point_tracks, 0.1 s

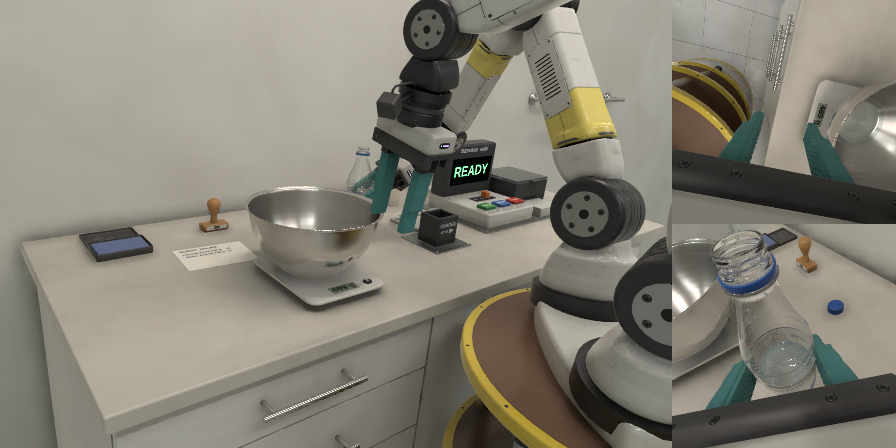R 41 -55 1210, -82 58 -5, -29 -34 89, 60. L 84 -14 774, -18 87 46, -58 -47 67, 50. Camera 444, 7 -94 -34
0: (395.4, 169.1, 1.216)
1: (358.8, 204.3, 1.174)
2: (347.6, 193.9, 1.246)
10: (412.3, 136.2, 0.719)
11: (376.8, 202.8, 0.797)
12: (408.0, 224.9, 0.750)

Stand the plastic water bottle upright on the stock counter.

0: (395.7, 171.0, 1.217)
1: (358.7, 205.8, 1.178)
2: (348.4, 196.1, 1.244)
10: (412.3, 136.2, 0.718)
11: (376.9, 202.9, 0.797)
12: (408.0, 224.9, 0.750)
